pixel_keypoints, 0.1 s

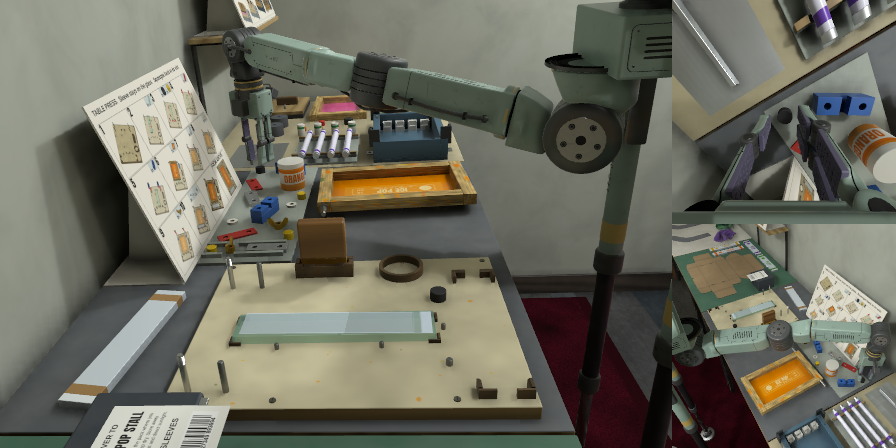R -182 -164 1340, 7 90 42, 82 19 -54, 34. Base. Camera 454, -7 -90 -42

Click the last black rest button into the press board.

R415323502 B500500500
